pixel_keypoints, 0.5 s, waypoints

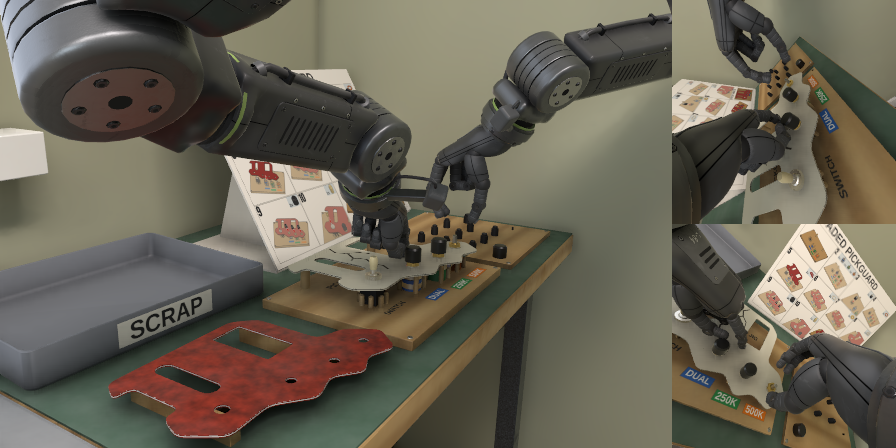R 157 -16 779, 0 96 27, -73 -19 66, 33, tips 12 17 104, 20 62 105, 5 62 105, -8 33 55, -18 33 50. L 53 53 722, -11 93 36, -35 31 -89, 0, tips 28 -65 80, 25 -97 100, 5 -33 54, -8 -32 50, -19 -32 46. Base. Camera 273, 1 -96 -26

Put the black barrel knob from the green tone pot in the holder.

R607379481618526483586515480t500501500i500500500m500500500l500500500 L558438509539587496544576502t500499499i499532506m500500500r500500500l500500500
